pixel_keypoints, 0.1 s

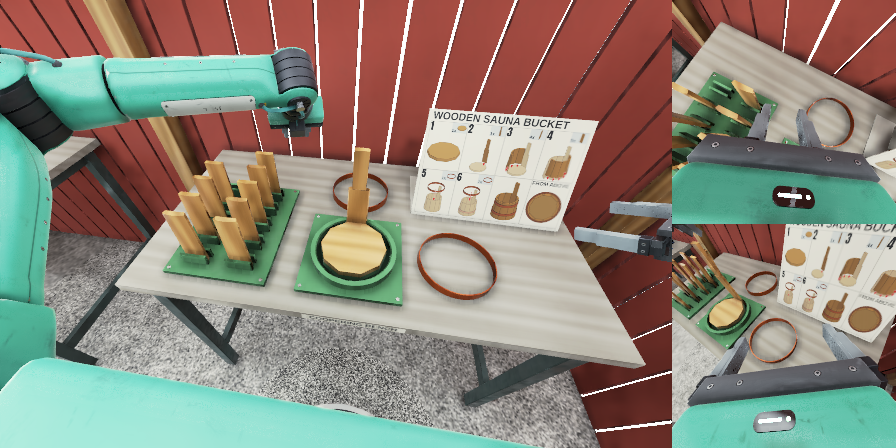R 449 -6 443, -44 -17 88, 86 -38 36, 110. L -96 -226 644, -13 6 99, 99 -10 14, 38. Base. Camera 1389, 0 -67 -74

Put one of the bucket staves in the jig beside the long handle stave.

R875516500 L461325525468359522445364512 B500500500
